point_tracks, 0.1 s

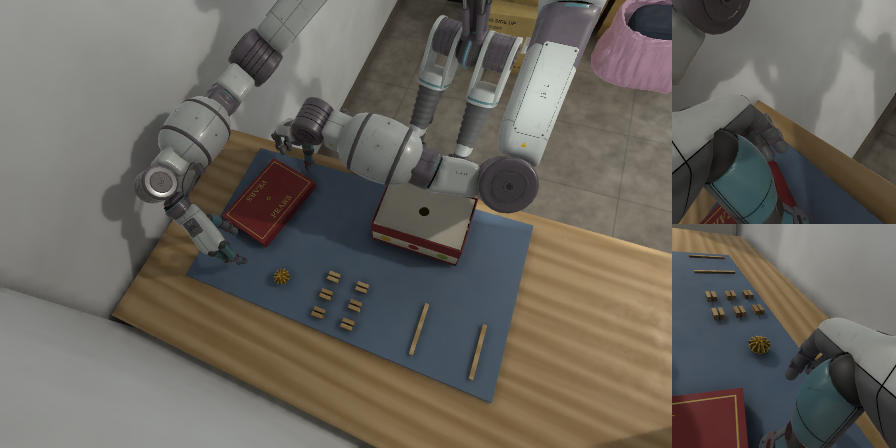R -266 56 1013, 41 30 86, 39 80 -46, 49, tips 22 11 153, 22 105 154, 8 54 93. L -114 -201 1112, 1 53 85, 69 61 -39, 75, tips 21 -10 154, 30 -106 155, 6 -106 154. Base. Camera 965, -13 -43 -89
0: (204.1, 231.6, 0.910)
1: (232.5, 233.4, 1.029)
2: (239.3, 254.7, 0.997)
3: (0.022, 0.011, 0.153)
4: (0.022, 0.105, 0.154)
5: (0.008, 0.054, 0.093)
10: (291.9, 123.9, 1.011)
11: (307.0, 163.4, 1.094)
12: (286.1, 146.1, 1.131)
13: (0.021, -0.010, 0.154)
14: (0.030, -0.106, 0.155)
15: (0.006, -0.106, 0.154)
base: (0.000, 0.000, 0.000)

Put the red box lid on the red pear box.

0: (208.3, 234.8, 0.927)
1: (235.7, 236.4, 1.047)
2: (242.5, 257.3, 1.015)
4: (0.021, 0.105, 0.154)
5: (0.008, 0.054, 0.092)
10: (293.6, 129.9, 1.029)
11: (308.5, 168.5, 1.112)
12: (287.8, 151.3, 1.150)
14: (0.030, -0.105, 0.155)
15: (0.006, -0.106, 0.155)
